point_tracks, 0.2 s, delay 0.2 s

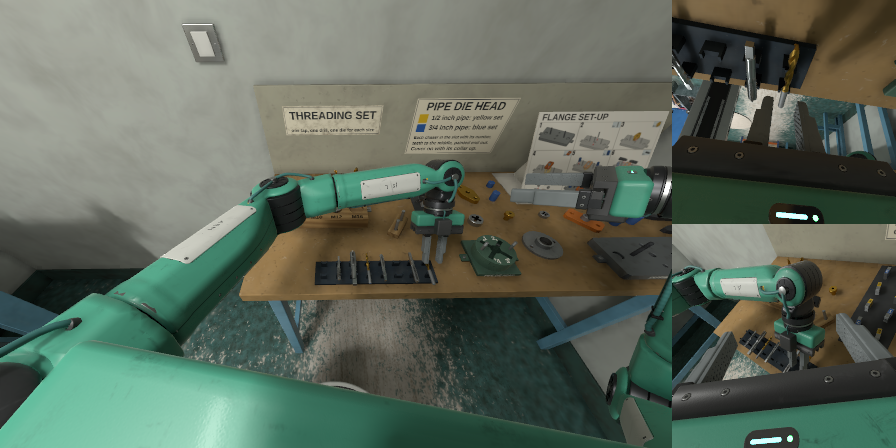R 332 -65 388, -68 -16 71, 72 -34 61, 110. L 247 87 576, 2 96 29, 100 -2 0, 24. Base. Head 9 47. Camera 1412, 0 -68 -74
0: (641.8, 189.2, 0.302)
1: (518.8, 195.4, 0.348)
2: (533.4, 177.6, 0.428)
10: (436.6, 211.6, 0.540)
11: (439.8, 256.8, 0.575)
12: (422.8, 257.1, 0.576)
base: (0.000, 0.000, 0.000)
head: (0.157, 0.822)

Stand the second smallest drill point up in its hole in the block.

0: (642.0, 189.3, 0.302)
1: (518.8, 195.5, 0.348)
2: (533.5, 177.6, 0.427)
10: (435.9, 213.6, 0.546)
11: (439.0, 258.3, 0.581)
12: (422.1, 258.6, 0.581)
